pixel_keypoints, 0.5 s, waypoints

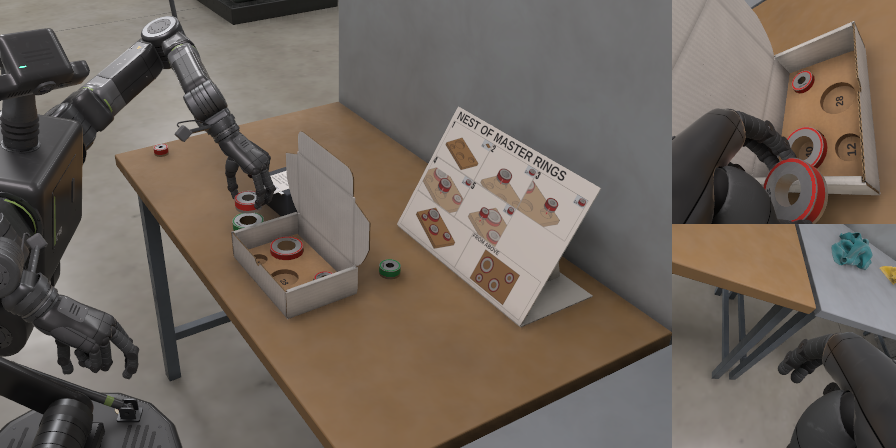R -360 216 1196, 0 84 54, 100 0 0, 76, tips 15 1 124, 24 92 126, 6 92 126, -10 40 66, -22 40 59. L -184 -55 1683, 1 84 54, -87 -26 43, 48, tips 15 -11 124, 24 -74 125, 6 -74 125, -10 -42 57, -22 -41 51. Base. Camera 981, 0 -84 -54

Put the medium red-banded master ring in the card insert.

R250618500231712500296712500t500500500i500500500m500500500r500500500l500500499 L444447431438517435457532433t503466493i498517496m500516495r500500500l501501501 B500500500
